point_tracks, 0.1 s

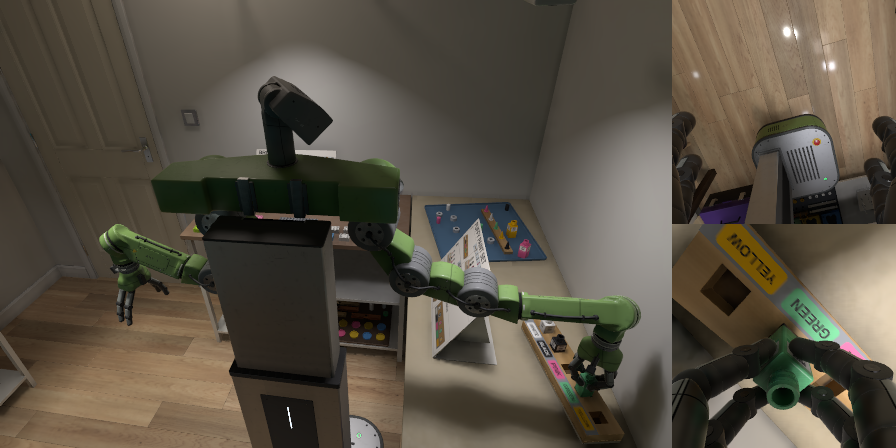R 668 412 1090, 8 82 56, -74 -33 59, 8, tips 19 -12 146, 18 12 146, -18 10 146, -18 -11 145. L -617 259 1325, 5 84 54, 46 -50 74, 126, tips 18 74 147, 18 -74 147, -18 -74 147, -18 74 147. Base. Camera 1061, -5 -84 -54
0: (600.1, 349.0, 1.023)
1: (593.0, 381.4, 1.082)
2: (581.5, 375.6, 1.098)
3: (0.019, -0.012, 0.146)
4: (0.018, 0.012, 0.146)
5: (-0.018, 0.010, 0.146)
6: (-0.018, -0.011, 0.145)
10: (131.7, 274.6, 1.260)
11: (161.0, 289.4, 1.379)
12: (124.7, 318.6, 1.271)
13: (0.018, 0.074, 0.147)
14: (0.018, -0.074, 0.147)
15: (-0.018, -0.074, 0.147)
16: (-0.018, 0.074, 0.147)
base: (0.000, 0.000, 0.000)

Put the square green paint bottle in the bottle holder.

0: (599.2, 350.3, 1.026)
1: (590.7, 381.7, 1.087)
2: (582.4, 377.5, 1.099)
3: (0.018, 0.005, 0.138)
4: (0.019, -0.013, 0.134)
5: (-0.017, -0.011, 0.136)
6: (-0.017, 0.009, 0.136)
10: (131.6, 274.7, 1.260)
11: (160.9, 289.5, 1.379)
12: (124.6, 318.7, 1.271)
